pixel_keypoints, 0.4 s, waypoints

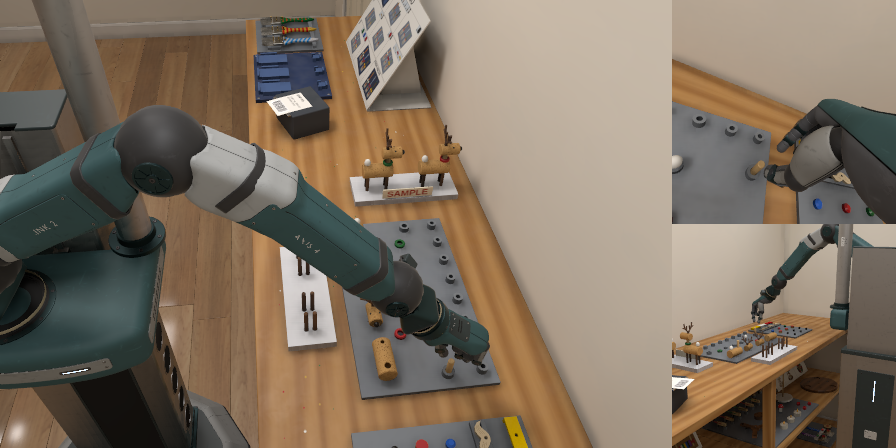R 200 218 917, 2 58 81, 97 18 -15, 11, tips 15 28 124, 15 66 126, 6 43 74. Base. Camera 1707, 2 -71 -71

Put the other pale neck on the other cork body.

R627661539606701535622706536t500499500i500499499m500500500 B500500500
